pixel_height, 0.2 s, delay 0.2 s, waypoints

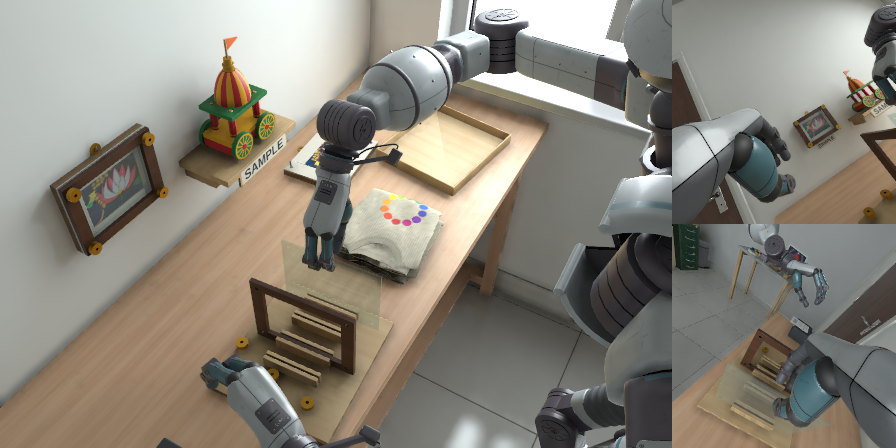R -22 916 839, 1 100 0, -46 0 -89, 23, tips 22 36 153, 33 80 154, 9 80 154. L -171 865 517, -56 64 53, 46 77 -44, 24, tips 21 -35 153, 30 -80 155, 6 -80 155. Base. Camera 1112, -1 71 71, 100 1 0

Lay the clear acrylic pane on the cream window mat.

R329258181500500500503t499498501i500502500m500501501 L229387247500500500499t500500500m500500500 B500500500
